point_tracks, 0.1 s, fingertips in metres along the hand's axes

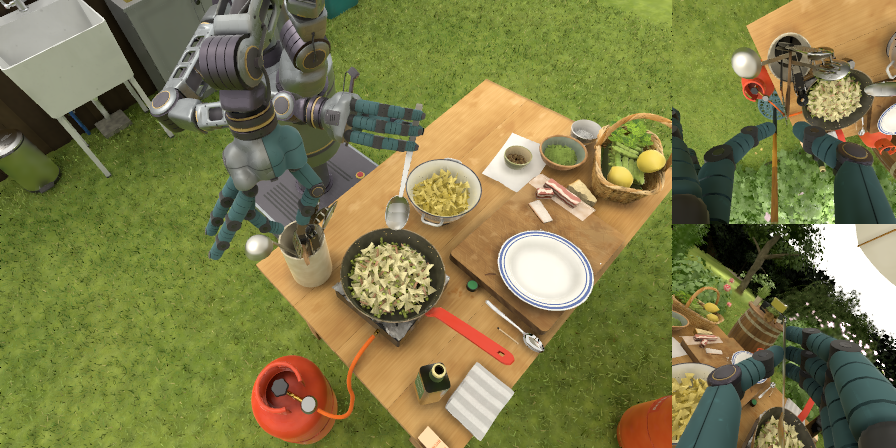R 184 -228 930, 90 27 -34, -41 26 -88, 0, tips 0 -13 231, 37 12 234, 0 11 234, -37 11 234. L -104 -8 834, 16 69 71, 93 -34 12, 29, tips 0 30 232, 37 -164 207, 0 -27 234, -37 -163 208. Camera 1091, -10 -54 -84
0: (364.7, 121.1, 0.971)
1: (411.2, 129.5, 0.939)
2: (409.3, 129.8, 0.921)
3 thumb: (0.000, -0.013, 0.231)
4 index: (0.037, 0.012, 0.234)
5 middle: (0.000, 0.011, 0.234)
6 ring: (-0.037, 0.011, 0.234)
10: (272.3, 176.8, 0.749)
11: (298.2, 215.4, 0.836)
12: (277.0, 223.1, 0.831)
13 thumb: (0.000, 0.030, 0.232)
14 index: (0.037, -0.164, 0.207)
15 middle: (0.000, -0.027, 0.234)
16 ring: (-0.037, -0.163, 0.208)

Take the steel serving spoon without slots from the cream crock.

0: (364.7, 121.1, 0.971)
1: (411.3, 129.5, 0.939)
2: (409.4, 129.8, 0.922)
3 thumb: (0.000, 0.011, 0.218)
4 index: (0.037, -0.003, 0.227)
5 middle: (0.000, -0.002, 0.228)
6 ring: (-0.037, -0.002, 0.228)
10: (273.3, 178.2, 0.752)
11: (298.9, 216.5, 0.840)
12: (277.9, 224.1, 0.834)
13 thumb: (0.000, 0.029, 0.232)
14 index: (0.037, -0.165, 0.207)
15 middle: (0.000, -0.028, 0.234)
16 ring: (-0.037, -0.165, 0.207)
